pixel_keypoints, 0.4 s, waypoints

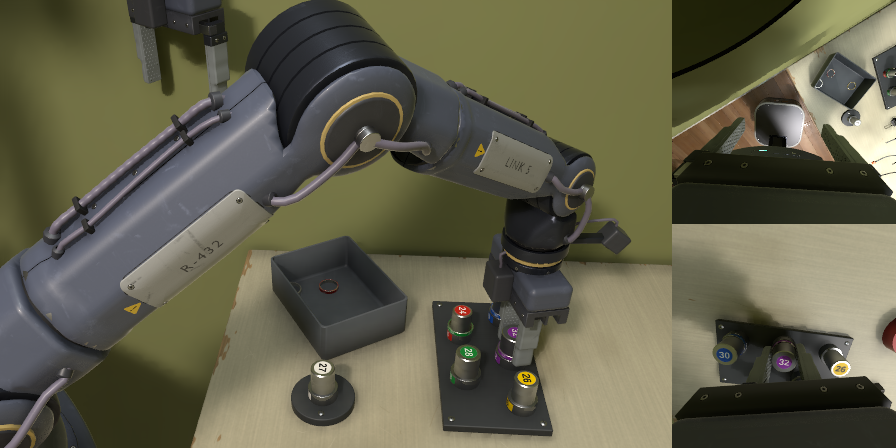R 210 139 797, 0 84 54, 17 53 -83, 34. L -181 -168 810, 0 84 54, 78 34 -52, 110. Camera 586, 0 -84 -54

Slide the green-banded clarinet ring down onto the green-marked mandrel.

R693551499666646506689704492 L335139500386308500314271500
